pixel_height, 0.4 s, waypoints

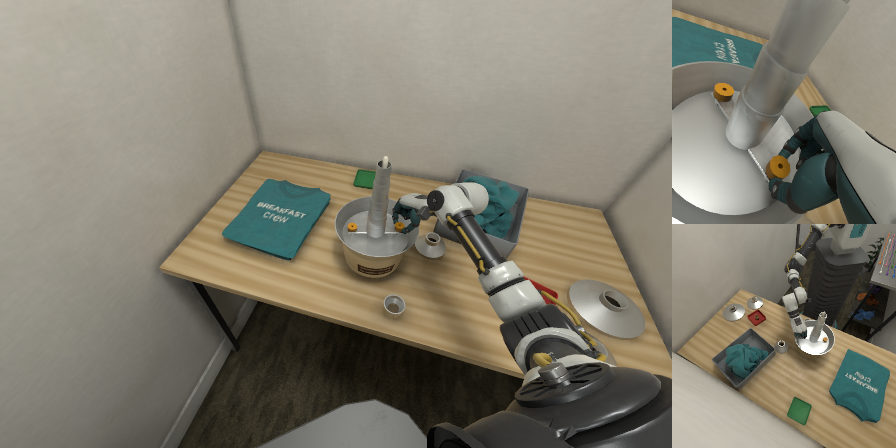R 185 604 578, -20 98 3, -51 -13 85, 10, tips 14 29 124, 16 66 125, 7 43 69, -10 40 61, -21 40 55. Base. Head -23 46. Camera 751, 0 72 70, 100 0 0

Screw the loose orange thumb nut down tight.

R400224147499578509490t503518494i503481494m500500495r500501496l500501497 B500500500 E500500
